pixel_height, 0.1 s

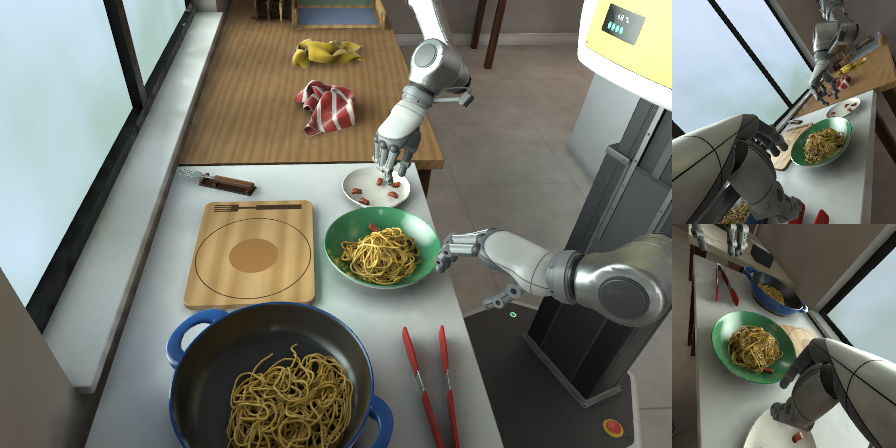R 136 595 850, 0 100 0, -70 0 -71, 12, tips 15 31 134, 16 71 136, 7 47 80, -11 43 71. L 214 547 512, -32 90 28, 67 43 -60, 69, tips 12 -8 134, 25 -94 135, 6 -94 135, -12 -94 131. Base. Camera 705, 1 65 76, 100 -2 0

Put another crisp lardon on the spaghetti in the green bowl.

R395172086500496500501t500499500i500500500m500500500r500500500 L471278157t500500500i500499500m500500500r500500500 B500500500
